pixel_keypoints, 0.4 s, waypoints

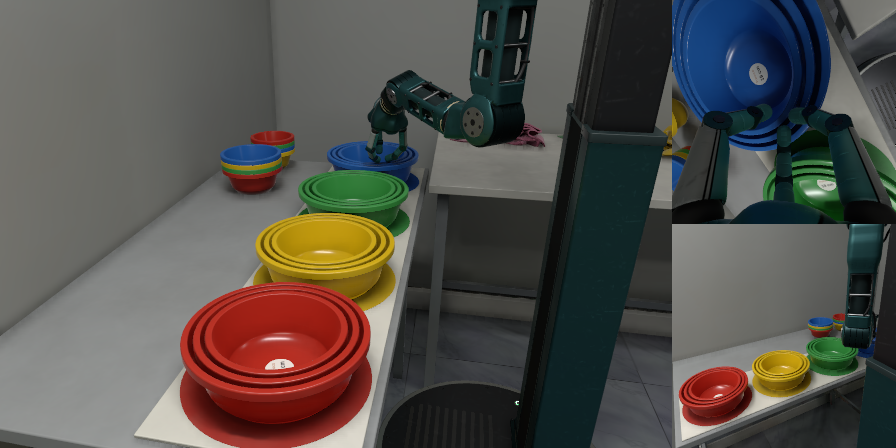R 118 -175 1369, -7 72 69, 21 69 -69, 21, tips 0 -25 152, 13 8 151, -14 8 151. Base. Camera 495, -1 -91 -40

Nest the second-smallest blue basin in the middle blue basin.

R548331497540383499545400495t500502501i506503502m493504501 B500500500
